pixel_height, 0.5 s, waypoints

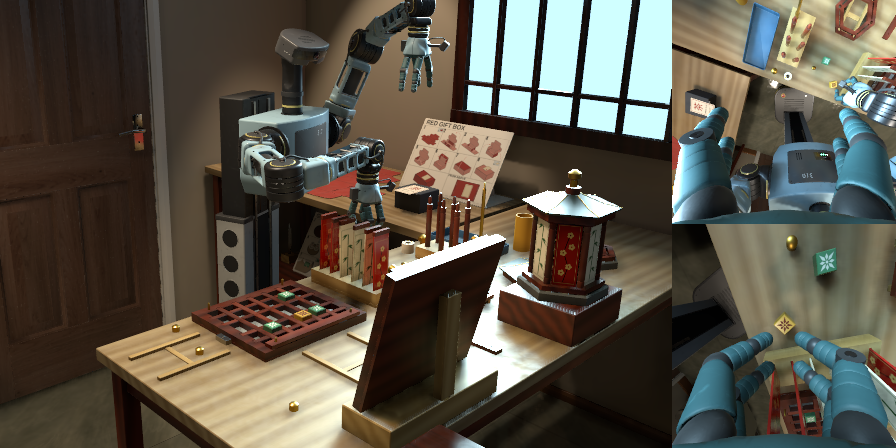R 91 632 1936, -1 100 0, 54 0 -84, 22, tips 19 -19 131, 19 19 131, -19 19 131, -19 -19 131. L 234 262 2147, 0 100 0, -44 0 -90, 112, tips 19 66 131, 19 -66 131, -19 -66 131, -19 66 131. Base. Camera 765, 0 30 95, 100 -2 0

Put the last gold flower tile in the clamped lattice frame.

R363261036501500499501i500500500m500500500r500500500 L415084503 B500500500
